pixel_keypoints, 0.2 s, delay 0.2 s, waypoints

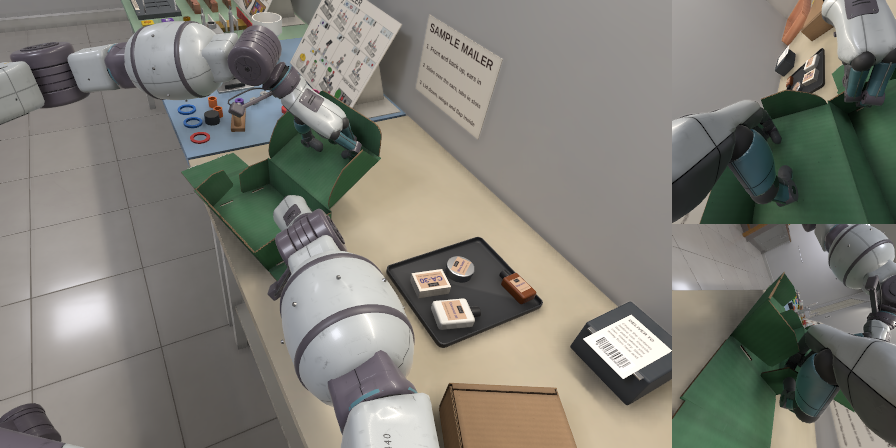R -41 19 942, 36 24 90, -59 -69 42, 0, tips 20 49 131, 28 66 135, 9 57 78. L -5 -152 995, 24 46 86, -86 -31 41, 27, tips 24 -26 133, 24 -92 136, 8 -55 93. Base. Camera 690, 6 -73 -68

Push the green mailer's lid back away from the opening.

R453500514483527512477516512t508516492i504483488m500498501 L453325454463381458480390459t500500500i500502500m500500500 B500500500
